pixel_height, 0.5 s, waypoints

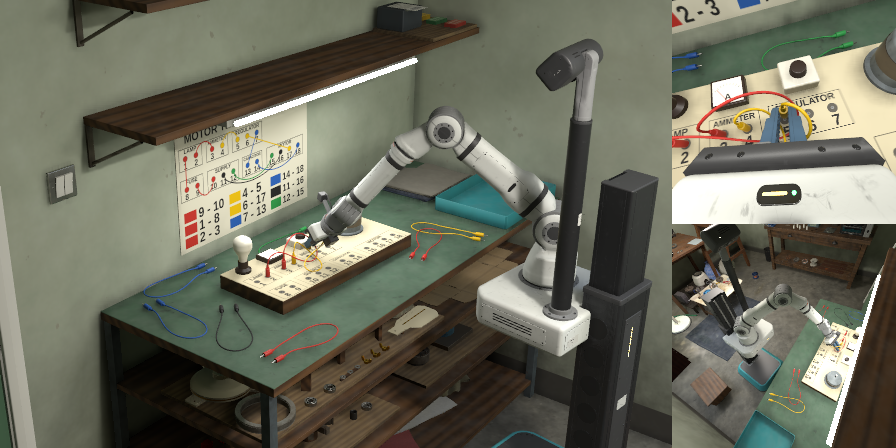R -65 1245 2697, -46 70 55, 76 0 64, 12. Base. Camera 1337, 0 40 92, 100 -1 0

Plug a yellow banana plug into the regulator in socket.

R310245082500500500488
